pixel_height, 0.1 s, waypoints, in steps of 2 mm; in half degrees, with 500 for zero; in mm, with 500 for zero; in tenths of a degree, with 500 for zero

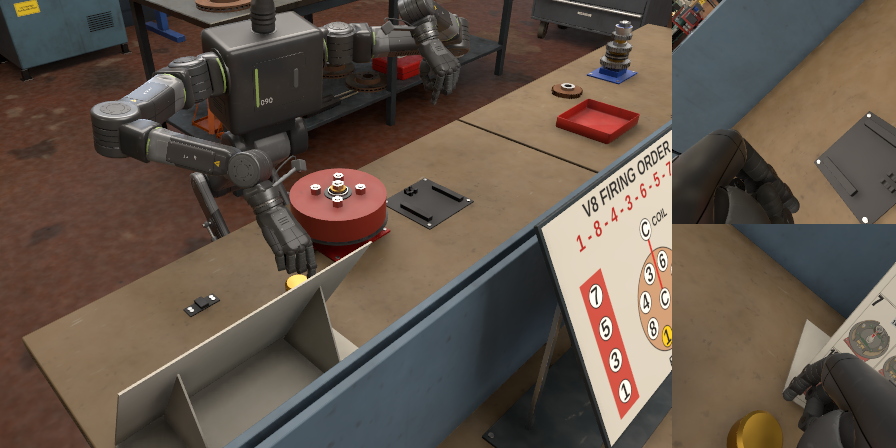R -98 755 906, 0 100 1, 65 0 -76, 46, tips 15 5 125, 15 88 126, 6 43 74, -10 40 66, -21 39 59. L 226 596 1358, -1 100 -1, -55 0 83, 0, tips 21 -44 81, 18 -48 125, 6 -44 74, -10 -40 66, -22 -39 60. Base. Camera 1639, -1 58 81, 100 3 0

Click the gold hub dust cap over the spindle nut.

R296270440500500500499t500500500i500500500m500500500r500501499l500500500 L434098521501499499500t501500500i500501500m500500500r500500501l500500500 B500500500
